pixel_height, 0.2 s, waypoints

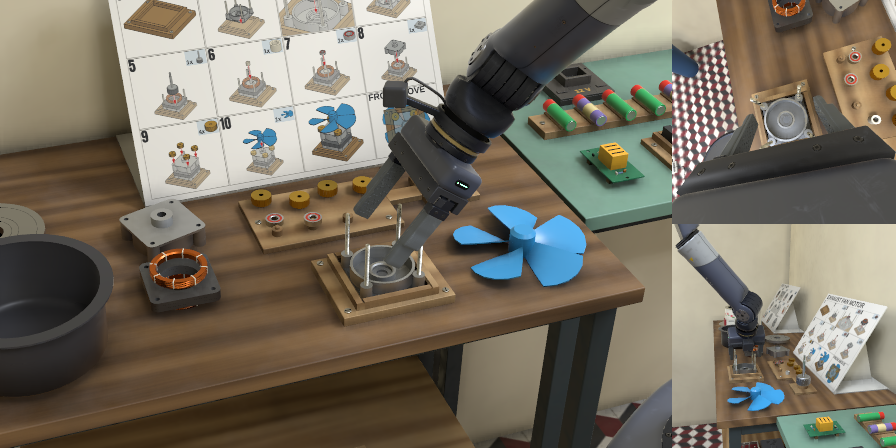R 59 697 1017, -57 81 -16, -34 -6 94, 83. Base. Camera 772, 1 56 83, 100 -1 0

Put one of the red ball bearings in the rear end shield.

R337167129529459478460 B499500500
